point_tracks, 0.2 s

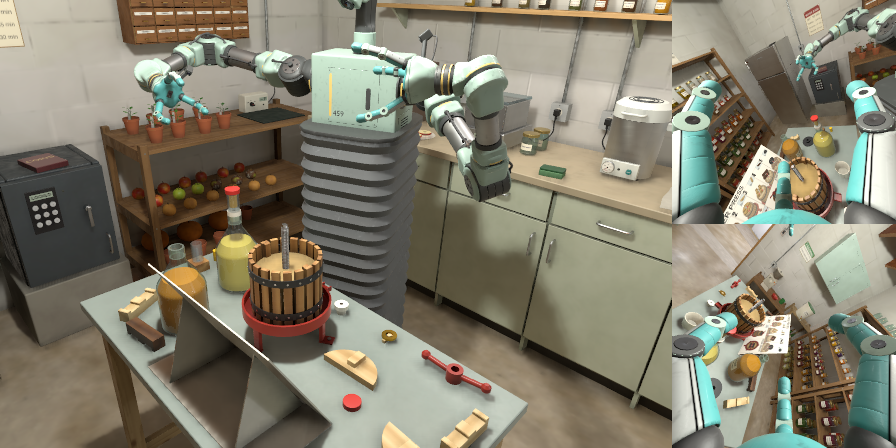R -419 -327 1336, 62 51 -59, -65 -8 -75, 112, tips 0 -65 147, 54 32 147, -54 32 147. L 65 -305 1024, -92 -12 37, 38 -48 79, 142, tips 0 82 147, 71 -41 147, -71 -41 147. Base. Camera 806, 2 -90 -43
0: (164.7, 88.9, 1.407)
1: (203.2, 110.2, 1.386)
2: (160.6, 97.7, 1.286)
3: (0.000, -0.065, 0.147)
4: (0.054, 0.032, 0.147)
5: (-0.054, 0.032, 0.147)
10: (422.1, 78.9, 0.980)
11: (377.7, 69.5, 1.088)
12: (352.4, 88.4, 0.960)
13: (0.000, 0.082, 0.147)
14: (0.071, -0.041, 0.147)
15: (-0.071, -0.041, 0.147)
base: (0.000, 0.000, 0.000)

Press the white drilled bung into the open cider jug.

0: (164.3, 94.1, 1.382)
1: (200.6, 122.2, 1.376)
2: (168.7, 108.9, 1.278)
3: (0.000, -0.059, 0.147)
4: (0.044, 0.026, 0.147)
5: (-0.044, 0.026, 0.147)
10: (421.9, 78.9, 0.979)
11: (377.5, 69.5, 1.088)
12: (352.2, 88.6, 0.960)
